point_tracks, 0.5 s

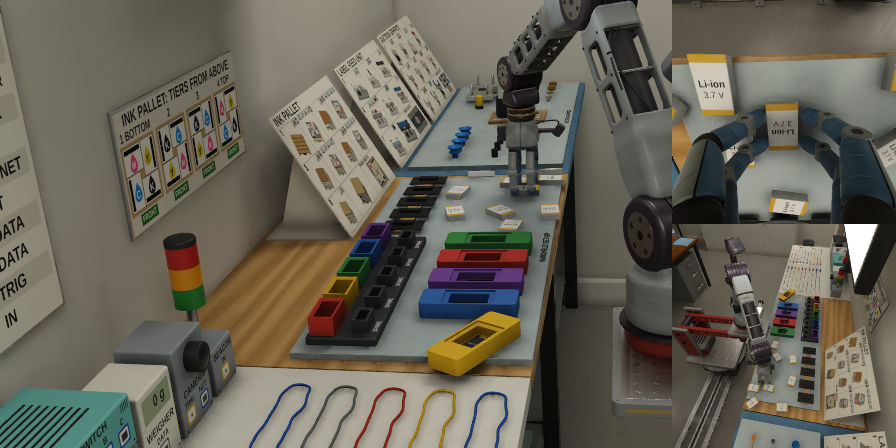R 415 -86 2147, 11 94 33, -27 35 -90, 38, tips 18 -27 147, 18 27 147, -18 27 147, -18 -27 147. Base. Camera 1506, -11 -94 -33
0: (521.2, 131.0, 2.108)
1: (524.8, 179.7, 2.173)
2: (522.4, 188.0, 2.121)
3: (0.018, -0.027, 0.147)
4: (0.018, 0.027, 0.147)
5: (-0.018, 0.027, 0.147)
6: (-0.018, -0.027, 0.147)
base: (0.000, 0.000, 0.000)

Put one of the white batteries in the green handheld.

0: (521.2, 131.3, 2.109)
1: (524.4, 181.4, 2.166)
2: (522.8, 186.8, 2.131)
3: (0.018, -0.020, 0.145)
4: (0.018, 0.016, 0.144)
5: (-0.018, 0.016, 0.144)
6: (-0.018, -0.016, 0.144)
